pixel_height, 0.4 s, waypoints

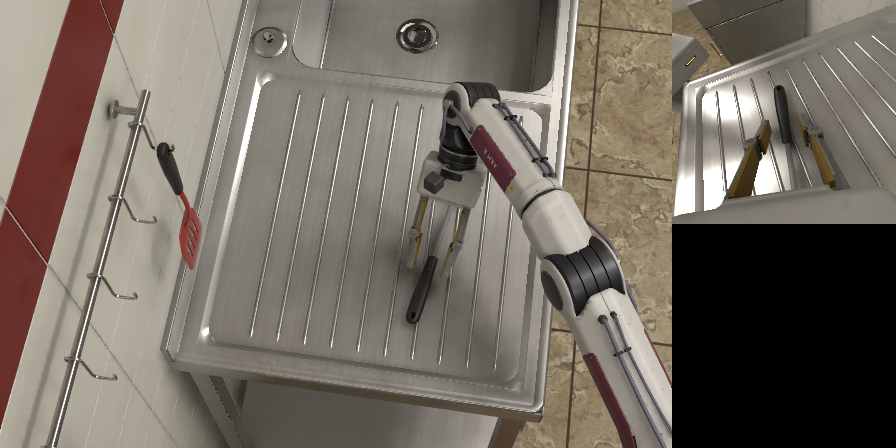R 89 1724 721, -23 73 -65, -94 0 34, 46. Camera 1761, -4 91 42, 100 4 0

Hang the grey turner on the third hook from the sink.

R428269021500500500500
